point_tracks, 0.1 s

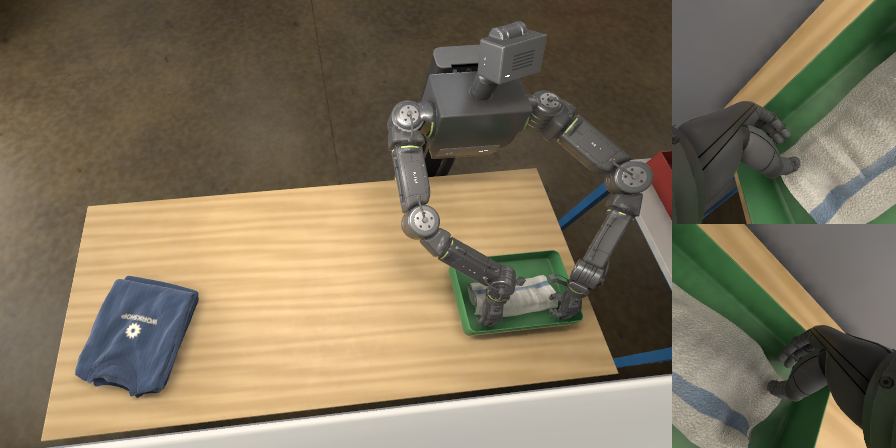R 498 287 1274, -4 16 99, 10 98 -16, 28, tips 13 19 104, 18 59 105, 3 60 105, -10 60 102, -24 62 92. L 722 269 1286, -5 16 99, -10 -98 15, 28, tips 12 -19 104, 18 -60 105, 4 -60 105, -10 -60 102, -23 -62 92. Base. Camera 1320, 1 -44 -90
0: (502.6, 312.2, 1.156)
1: (484.5, 302.4, 1.278)
2: (486.8, 317.2, 1.271)
3: (0.013, 0.019, 0.104)
4: (0.018, 0.059, 0.105)
5: (0.003, 0.060, 0.105)
6: (-0.010, 0.060, 0.102)
7: (-0.024, 0.062, 0.092)
10: (575.4, 305.6, 1.167)
11: (550.4, 296.4, 1.289)
12: (553.0, 311.1, 1.282)
13: (0.012, -0.019, 0.104)
14: (0.018, -0.060, 0.105)
15: (0.004, -0.060, 0.105)
16: (-0.010, -0.060, 0.102)
17: (-0.023, -0.062, 0.092)
base: (0.000, 0.000, 0.000)

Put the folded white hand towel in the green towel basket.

0: (502.6, 312.3, 1.156)
1: (484.5, 302.5, 1.278)
2: (486.8, 317.3, 1.270)
3: (0.013, 0.019, 0.105)
4: (0.018, 0.060, 0.106)
7: (-0.023, 0.062, 0.092)
10: (575.6, 305.7, 1.167)
11: (550.5, 296.4, 1.289)
12: (553.1, 311.2, 1.282)
15: (0.004, -0.059, 0.105)
16: (-0.010, -0.061, 0.102)
17: (-0.023, -0.063, 0.092)
